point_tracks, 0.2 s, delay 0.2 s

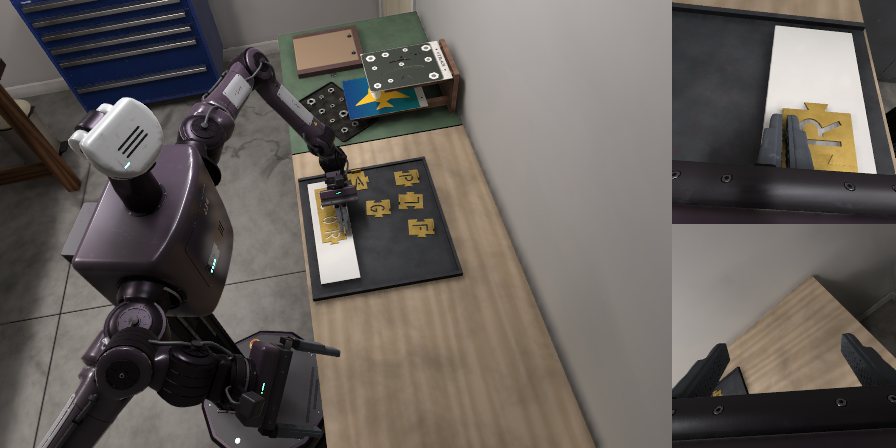R -22 255 757, 85 26 45, -23 97 -12, 110. L 25 10 1513, 17 98 8, -99 17 0, 5. Base. Camera 2194, -10 -56 -82
0: (247.5, 380.8, 0.703)
1: (330.6, 347.6, 0.765)
2: (310.8, 433.3, 0.749)
10: (336.4, 187.4, 1.503)
11: (339.2, 226.9, 1.513)
12: (347.1, 225.5, 1.513)
base: (0.000, 0.000, 0.000)

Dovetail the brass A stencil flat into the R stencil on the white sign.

0: (247.2, 380.8, 0.703)
1: (330.4, 347.5, 0.765)
2: (310.6, 433.2, 0.749)
10: (336.5, 187.2, 1.503)
11: (337.3, 227.1, 1.513)
12: (348.8, 225.1, 1.513)
